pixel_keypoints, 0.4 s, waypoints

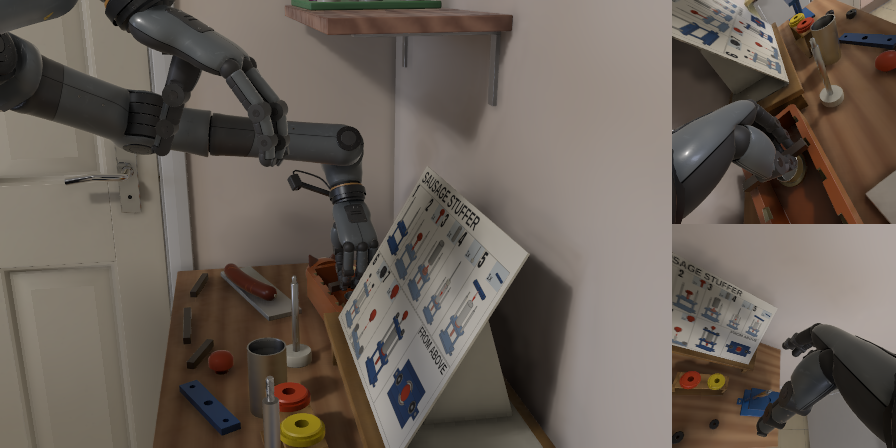R -114 -77 722, 1 95 31, 98 5 -20, 96, tips 17 -13 122, 29 106 123, 6 107 125, -18 107 121. L 18 98 1312, -7 93 37, -36 -37 86, 8, tips 17 -33 124, 25 -58 124, 6 -57 124, -13 -56 121. Base. Camera 588, -1 -95 -31

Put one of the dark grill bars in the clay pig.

R375191499 L514493498506584494510591499t502485496i499508497m500506498r500501499 B500500500
